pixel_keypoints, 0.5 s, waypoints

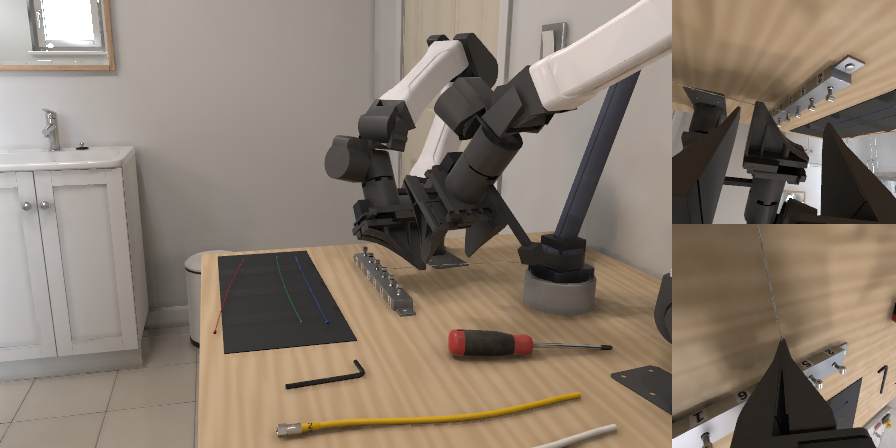R 139 64 973, 18 94 -30, 30 -34 -89, 0. L 163 42 858, -30 62 73, -89 9 -45, 75. Camera 337, -1 -97 -25

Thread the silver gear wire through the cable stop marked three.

R567456499579560500584555500 L652461500
